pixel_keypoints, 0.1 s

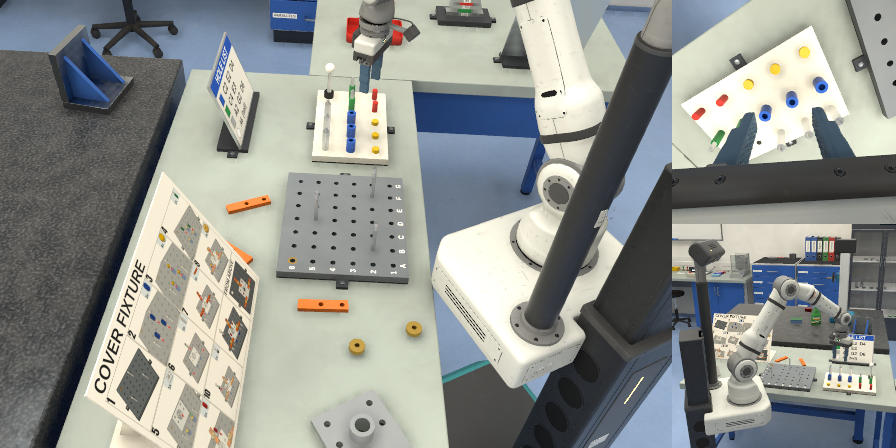R 78 -326 1456, -4 72 70, -43 62 -66, 55. Base. Camera 1816, 4 -71 -70

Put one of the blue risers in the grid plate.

R526229541524289535520307543 B500500500
